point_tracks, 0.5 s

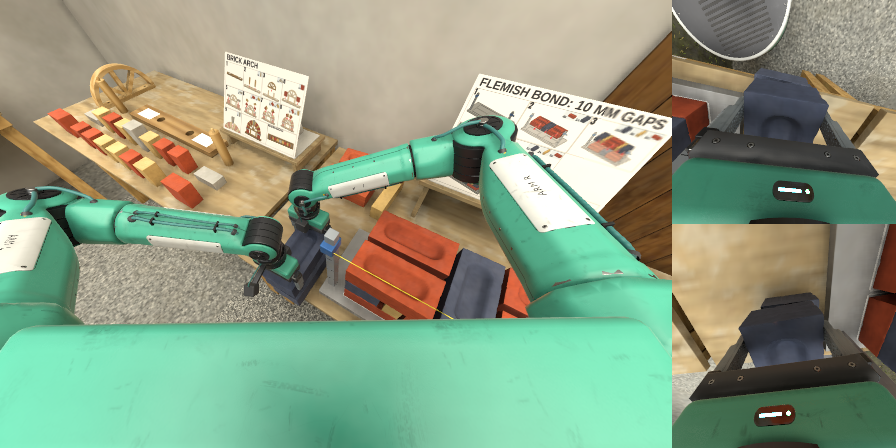R -76 32 713, 1 56 83, 88 38 -27, 102. L -150 148 635, 0 57 82, -88 -39 27, 102. Base. Head -1 56. Camera 737, 0 -56 -83
0: (307.0, 210.3, 0.614)
1: (295.1, 225.7, 0.730)
2: (328.0, 241.0, 0.697)
10: (272.4, 256.3, 0.537)
11: (264.9, 265.6, 0.652)
12: (300.3, 285.1, 0.619)
base: (0.000, 0.000, 0.000)
head: (-0.014, 0.976)

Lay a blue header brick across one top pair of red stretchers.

0: (305.6, 177.5, 0.518)
1: (293.8, 201.4, 0.633)
2: (328.2, 217.0, 0.602)
10: (261.8, 227.5, 0.443)
11: (257.1, 244.5, 0.558)
12: (294.2, 265.1, 0.527)
